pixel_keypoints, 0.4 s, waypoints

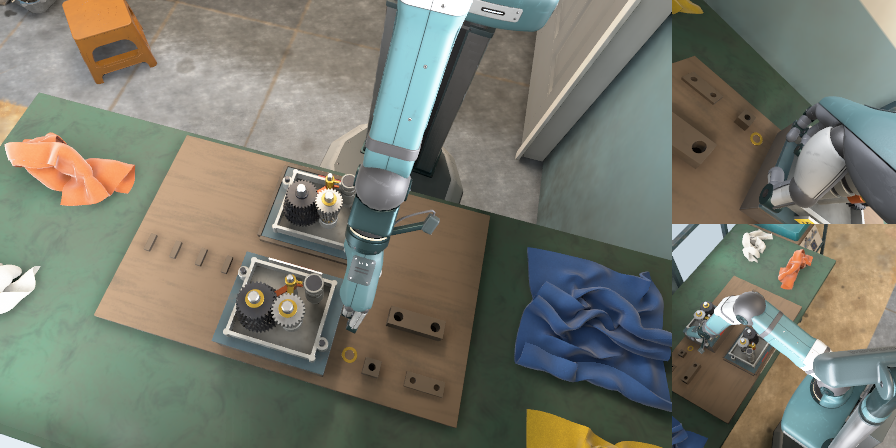R 38 129 739, -3 40 92, -30 87 -39, 25, tips 16 19 106, 16 74 107, 7 44 74. Base. Camera 858, 3 -40 -92

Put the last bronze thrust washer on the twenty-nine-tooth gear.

R519666521517667516511701519t500500500i500500500m500500500 B500500500
